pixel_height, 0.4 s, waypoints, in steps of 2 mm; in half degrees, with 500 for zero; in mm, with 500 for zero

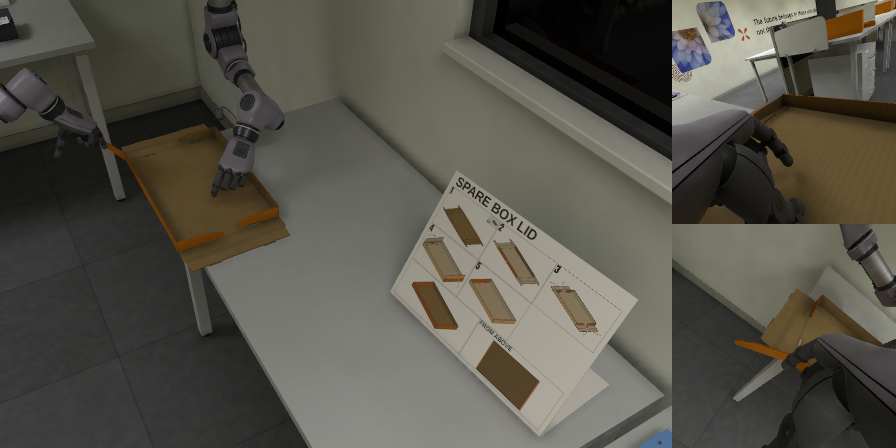R -658 970 1407, -14 99 -7, 87 15 47, 71, tips 15 -12 123, 26 105 124, 5 44 74, -11 40 66, -27 38 60. L -292 1014 1302, -36 92 -11, 6 15 99, 21, tips 14 -22 124, 23 -71 126, 5 -44 74, -11 -40 66, -27 -38 59. Camera 1786, 0 66 75, 100 0 0

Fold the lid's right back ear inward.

R097151392501499500500t500500500i500500500m500500500r500500500l500500500 L219190381499501499507t492507500i500500500m500500500r500500500l500500500
